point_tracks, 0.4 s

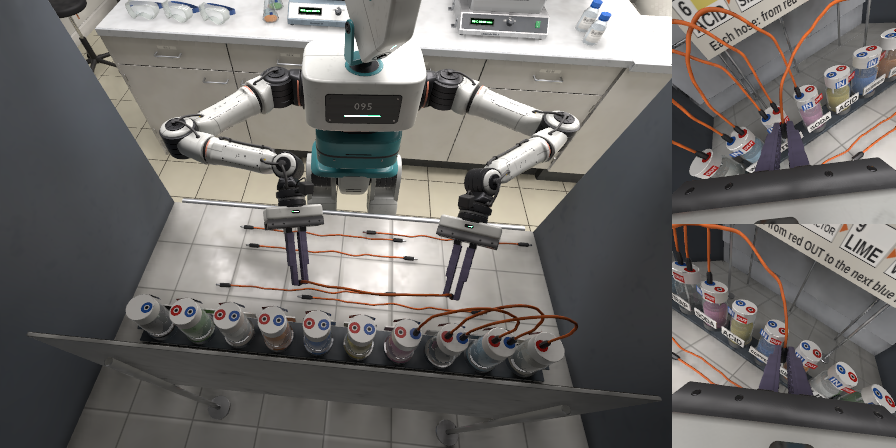R -82 125 786, 11 99 -5, -93 8 -37, 11. L 258 154 773, -27 96 -3, -86 -23 45, 11. Base. Camera 907, 1 -55 -83
0: (293.5, 225.6, 0.792)
1: (305.5, 277.3, 0.792)
2: (292.1, 279.2, 0.780)
10: (465.3, 240.3, 0.776)
11: (444.0, 290.0, 0.780)
12: (458.3, 294.5, 0.766)
base: (0.000, 0.000, 0.000)

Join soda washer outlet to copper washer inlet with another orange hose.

0: (314.1, 235.4, 0.777)
1: (318.4, 289.8, 0.747)
2: (308.9, 289.8, 0.744)
10: (431.1, 245.3, 0.766)
11: (419.0, 299.0, 0.739)
12: (428.9, 300.8, 0.734)
